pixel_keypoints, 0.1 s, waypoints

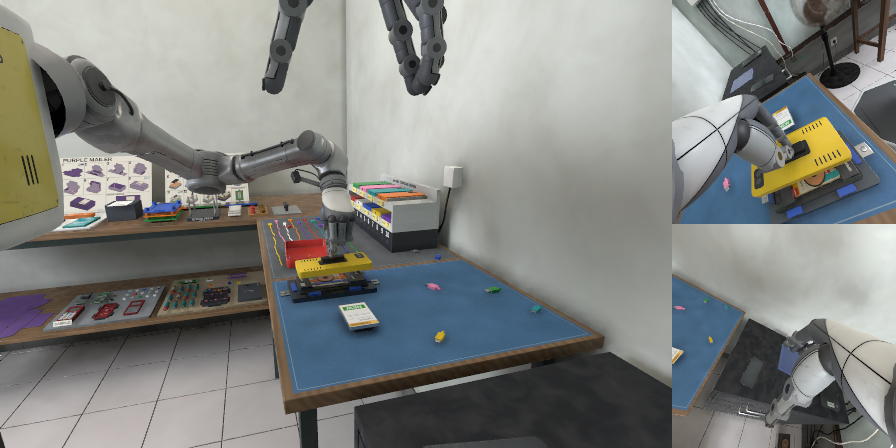R 9 -124 292, 2 97 25, 100 -2 4, 104, tips 9 -10 133, 25 112 135, 7 113 135, -11 113 131. L -9 64 791, -4 98 21, -29 -21 94, 0, tips 17 -43 132, 18 -57 134, 7 -49 68, -11 -47 60. Base. Camera 364, -2 -97 -25

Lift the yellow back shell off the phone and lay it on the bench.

R509091501437282501581280501 L507471409503552413506557411t504468483i507533479r500500500 B501499500
